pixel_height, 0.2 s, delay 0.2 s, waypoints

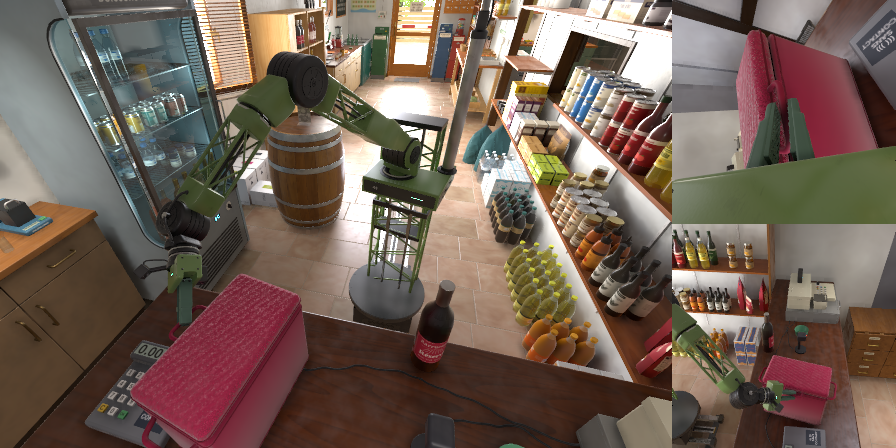R -317 547 370, 20 47 -86, -58 77 28, 13. Base. Camera 796, -1 61 79, 100 1 0

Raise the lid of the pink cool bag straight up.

R180316289500501501500 B500500500
